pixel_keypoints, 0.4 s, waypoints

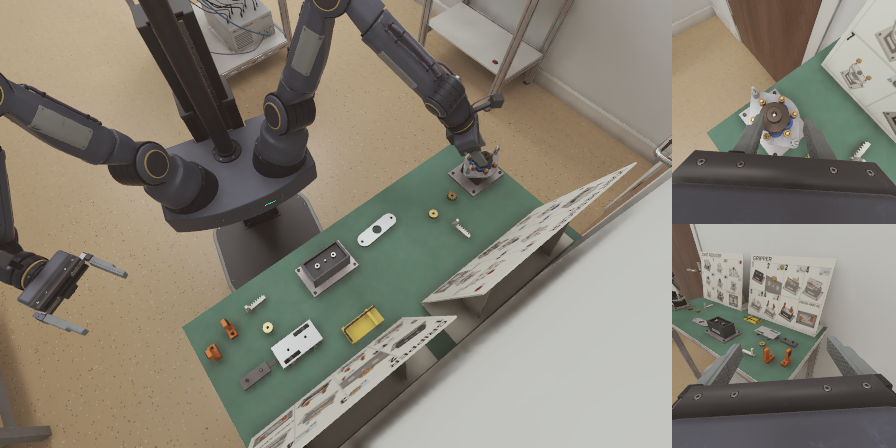R -455 148 707, 93 37 -1, -32 80 -51, 110. L 373 -184 940, 62 42 66, -11 88 -45, 51. Base. Camera 890, -4 -45 -89

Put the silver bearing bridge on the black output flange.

R209578500 L579411466600458487587422492 B500500500
